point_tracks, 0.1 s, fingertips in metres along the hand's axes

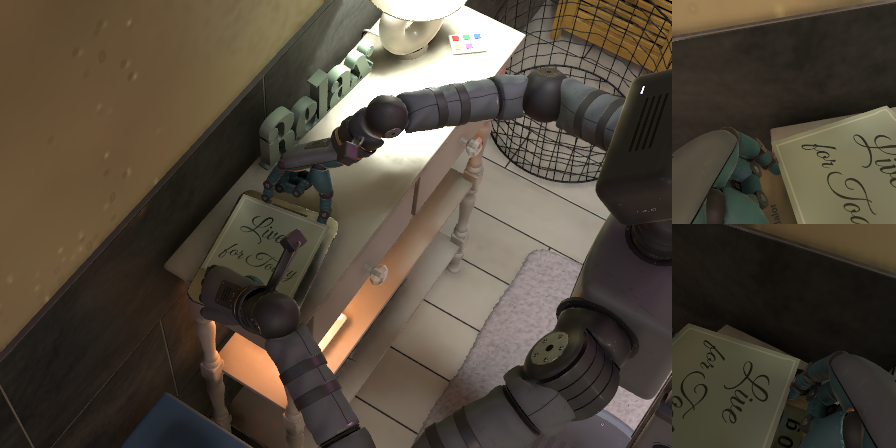R -64 -20 1728, -19 84 50, -92 -33 21, 51, tips 13 2 124, 14 91 125, 6 44 73, -10 40 65, -21 39 59. L -136 95 1652, 17 12 98, 92 33 -20, 51, tips 13 -3 124, 14 -93 126, 6 -44 73, -10 -41 65, -21 -39 59. Camera 1485, 2 -55 -84
0: (306.8, 141.8, 1.667)
1: (314.2, 217.8, 1.720)
2: (272.4, 202.6, 1.736)
3 thumb: (0.013, 0.002, 0.124)
4 index: (0.014, 0.091, 0.125)
5 middle: (0.006, 0.044, 0.073)
6 ring: (-0.010, 0.040, 0.065)
7 little: (-0.021, 0.039, 0.059)
10: (221.0, 281.3, 1.534)
11: (264.7, 295.5, 1.645)
12: (221.4, 279.1, 1.659)
13 thumb: (0.013, -0.003, 0.124)
14 index: (0.014, -0.093, 0.126)
15 middle: (0.006, -0.044, 0.073)
16 ring: (-0.010, -0.041, 0.065)
17 little: (-0.021, -0.039, 0.059)

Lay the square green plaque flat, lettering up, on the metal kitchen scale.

0: (298.5, 151.7, 1.668)
1: (306.6, 227.3, 1.721)
2: (264.8, 213.2, 1.734)
3 thumb: (0.015, 0.002, 0.125)
4 index: (0.016, 0.091, 0.125)
10: (218.4, 291.1, 1.534)
11: (261.2, 303.6, 1.646)
12: (217.7, 288.3, 1.659)
13 thumb: (0.016, -0.002, 0.125)
14 index: (0.016, -0.092, 0.125)
16 ring: (-0.010, -0.041, 0.064)
17 little: (-0.021, -0.040, 0.059)
